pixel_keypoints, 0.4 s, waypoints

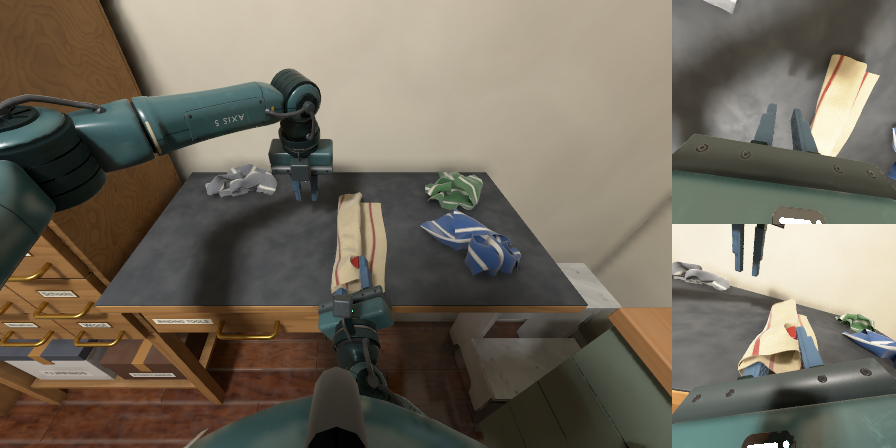R 31 80 510, 0 -66 75, 88 -35 -31, 35. L -62 -64 574, 0 61 79, 100 1 0, 22. Base. Head 0 42. Camera 1291, 0 -74 -67

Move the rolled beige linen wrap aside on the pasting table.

R522656509507567496530563518 L464382500 B500500500
